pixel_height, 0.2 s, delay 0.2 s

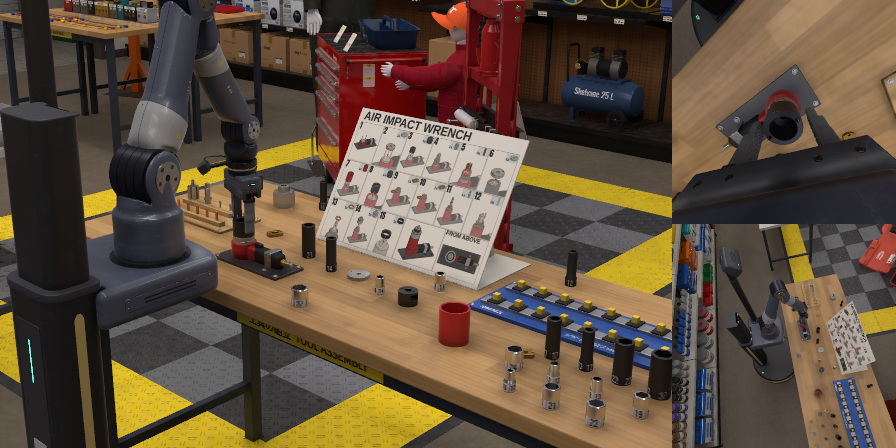R -211 745 2160, 0 100 0, -46 0 89, 62. Base. Camera 833, 0 33 95, 100 0 0

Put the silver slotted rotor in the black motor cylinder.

R242220094500500500500
